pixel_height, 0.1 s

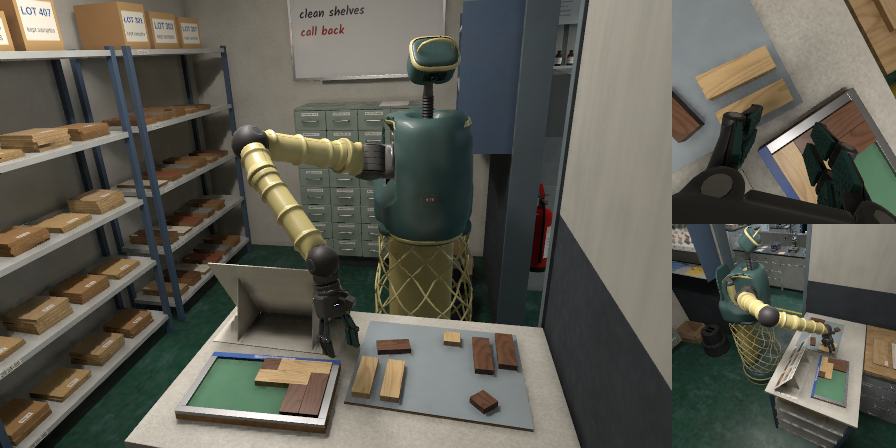R -26 734 995, 16 95 -27, -85 -1 -52, 64. Base. Camera 860, -2 36 93, 100 5 0

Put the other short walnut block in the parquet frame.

R353338125505472502500 B500500500
